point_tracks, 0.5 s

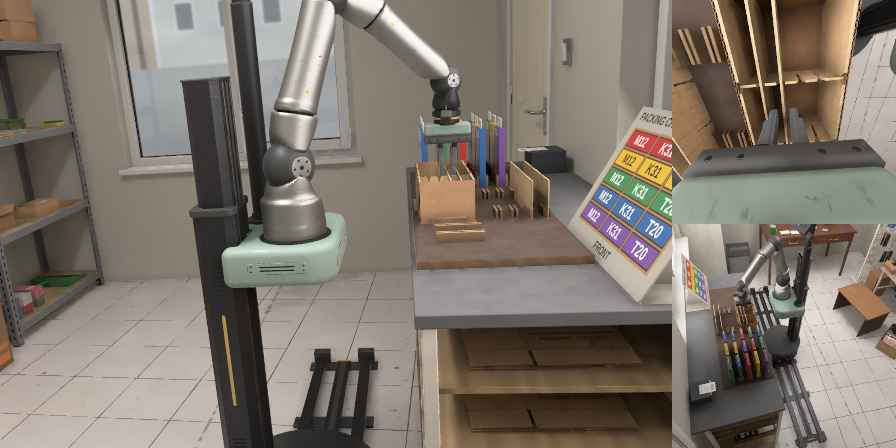R 282 -134 1506, 7 96 26, -99 4 12, 16. Base. Camera 1251, -7 -96 -25
0: (445.7, 122.2, 1.476)
1: (453.8, 169.7, 1.504)
2: (439.5, 170.4, 1.508)
base: (0.000, 0.000, 0.000)

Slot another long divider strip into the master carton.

0: (468.0, 103.5, 1.474)
1: (475.7, 151.3, 1.503)
2: (461.3, 152.1, 1.507)
